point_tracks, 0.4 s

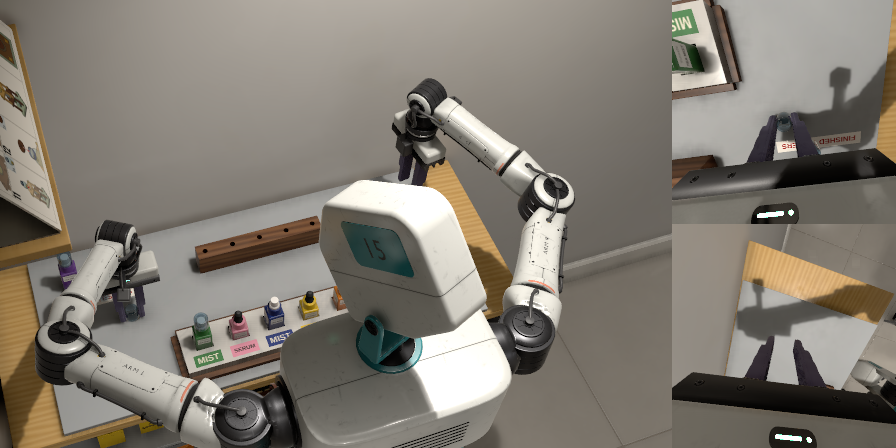R 158 -89 2037, -7 59 80, 49 72 -49, 36. L -420 180 1951, -7 60 80, -94 24 -26, 27. Base. Camera 1728, 7 -59 -80
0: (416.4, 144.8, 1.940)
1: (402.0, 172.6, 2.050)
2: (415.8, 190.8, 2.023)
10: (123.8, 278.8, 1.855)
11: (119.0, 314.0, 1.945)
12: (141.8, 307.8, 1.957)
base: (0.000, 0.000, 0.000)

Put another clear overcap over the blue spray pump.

0: (416.4, 144.8, 1.940)
1: (402.1, 172.6, 2.050)
2: (415.8, 190.8, 2.023)
10: (125.3, 274.8, 1.843)
11: (122.9, 309.6, 1.934)
12: (140.6, 304.8, 1.944)
